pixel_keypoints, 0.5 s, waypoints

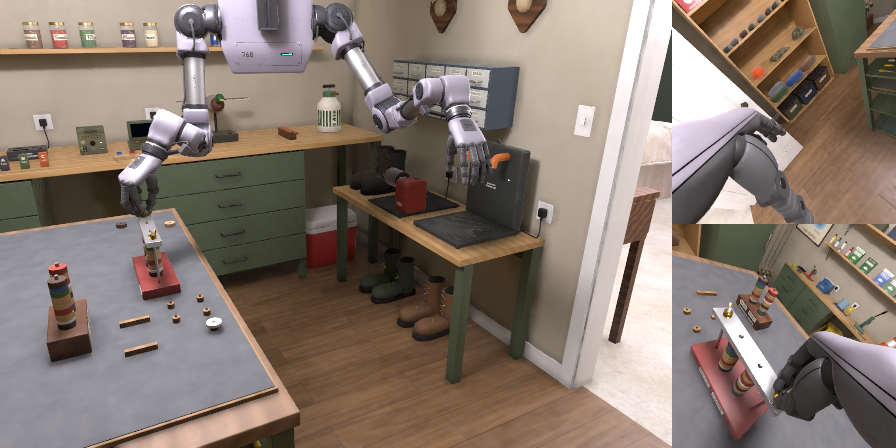R -483 -33 1239, 0 93 35, -61 28 -74, 6, tips 11 33 124, 21 48 123, 5 60 126, -12 42 56, -28 40 51. L 312 -128 1252, 0 93 36, -21 -35 91, 96, tips 15 12 123, 26 -105 124, 5 -106 125, -16 -106 122, -40 -102 103. Base. Camera 584, 0 -93 -36

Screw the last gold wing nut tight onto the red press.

R302408500313475504304481496t500499500i500502500m500501500r500499501l501498501 L625353500 B500500500
